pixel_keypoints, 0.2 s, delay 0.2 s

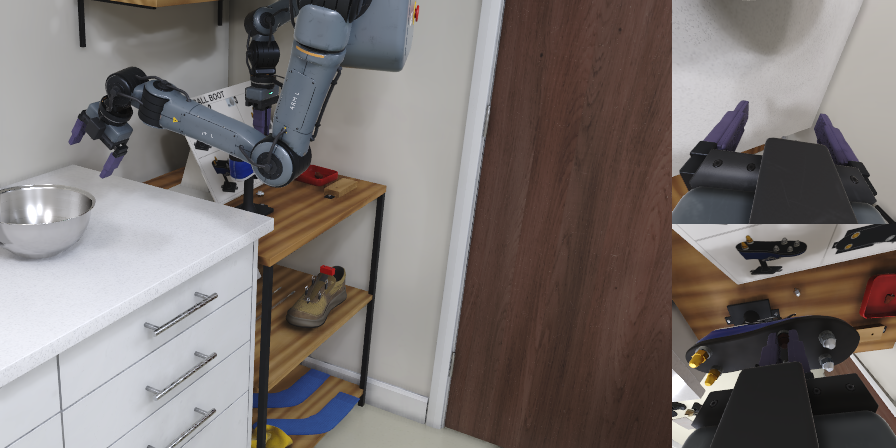R -202 -252 2148, -7 92 37, 44 -31 84, 15. L -536 -150 1736, -53 62 57, -69 -71 13, 94. Base. Camera 787, 7 -93 -37

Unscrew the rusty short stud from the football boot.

R426295500426361503425359497 L277339500 B500500500
